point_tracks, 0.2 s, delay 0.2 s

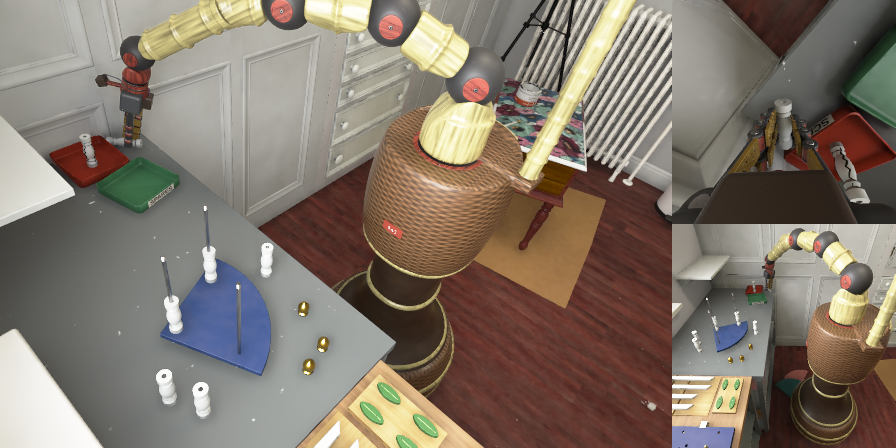R -592 -247 1329, -38 62 68, 5 75 -66, 23. Base. Camera 1628, 14 -70 -70
0: (132.1, 103.5, 1.247)
1: (130.6, 132.3, 1.343)
2: (127.0, 141.6, 1.315)
base: (0.000, 0.000, 0.000)

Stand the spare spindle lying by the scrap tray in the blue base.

0: (132.1, 101.2, 1.242)
1: (129.6, 132.5, 1.331)
2: (127.8, 137.2, 1.317)
base: (0.000, 0.000, -0.001)
